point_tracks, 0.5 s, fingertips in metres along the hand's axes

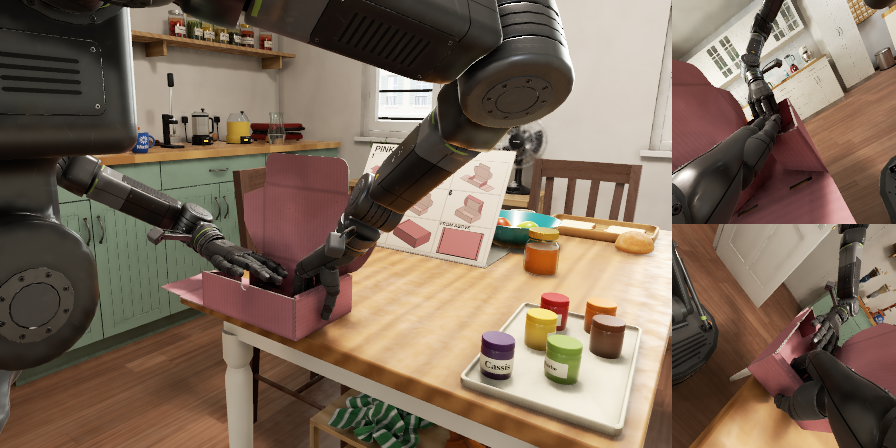R -21 146 808, 9 93 35, -88 -9 47, 13, tips 16 43 124, 21 72 125, 4 70 125, -12 68 121, -28 71 109. L -182 148 923, 29 94 -17, -74 34 59, 26, tips 49 -106 74, 27 -143 96, 5 -150 107, -18 -145 98, -40 -123 85. Base. Camera 353, 1 -97 -22
0: (314.5, 245.0, 0.765)
1: (330.8, 312.9, 0.800)
2: (313.6, 309.4, 0.815)
3 thumb: (0.016, 0.043, 0.124)
4 index: (0.021, 0.072, 0.125)
5 middle: (0.004, 0.070, 0.125)
6 ring: (-0.012, 0.068, 0.121)
7 little: (-0.028, 0.071, 0.109)
10: (223.1, 241.3, 0.943)
11: (231.9, 304.0, 0.937)
12: (246.8, 298.2, 0.910)
13 thumb: (0.049, -0.106, 0.074)
14 index: (0.027, -0.143, 0.096)
15 middle: (0.005, -0.150, 0.107)
16 ring: (-0.018, -0.145, 0.098)
17 little: (-0.040, -0.123, 0.085)
base: (0.000, 0.000, 0.000)

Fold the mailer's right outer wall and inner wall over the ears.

0: (322.9, 207.0, 0.760)
1: (344.5, 280.2, 0.782)
2: (310.2, 275.2, 0.809)
3 thumb: (0.015, 0.021, 0.123)
4 index: (0.021, 0.081, 0.125)
5 middle: (0.004, 0.077, 0.125)
6 ring: (-0.013, 0.072, 0.121)
7 little: (-0.027, 0.074, 0.109)
10: (222.6, 243.5, 0.943)
11: (231.1, 306.4, 0.936)
12: (246.2, 300.7, 0.909)
13 thumb: (0.049, -0.105, 0.075)
14 index: (0.027, -0.144, 0.096)
15 middle: (0.004, -0.153, 0.102)
16 ring: (-0.018, -0.145, 0.097)
17 little: (-0.041, -0.123, 0.085)
